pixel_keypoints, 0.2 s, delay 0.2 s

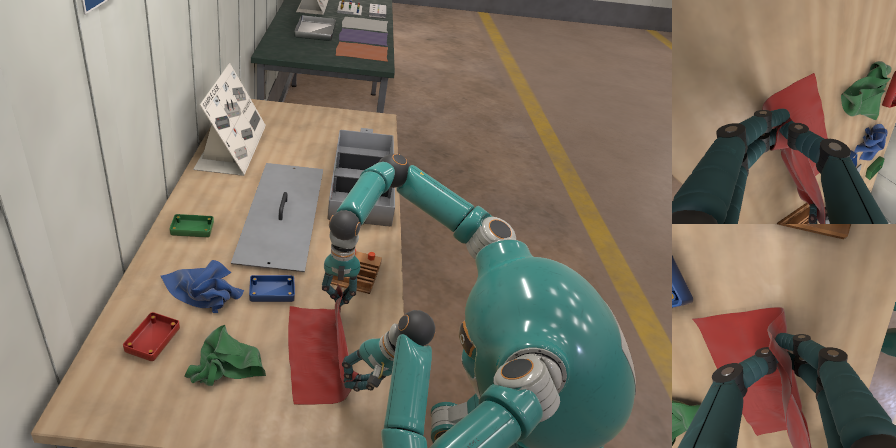R 10 194 1459, -4 81 58, 100 8 -3, 0, tips 0 -5 145, 12 -1 146, -12 1 147. L 32 345 1241, -55 59 59, -78 -62 -11, 0, tips 0 2 145, 12 -2 146, -12 -5 147. Base. Camera 1087, 8 -81 -58

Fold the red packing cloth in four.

R489554502489607502497607501t500528481i500479488m500477486 L534702494497723499503733498t500472481i500521488m500524486 B500500500
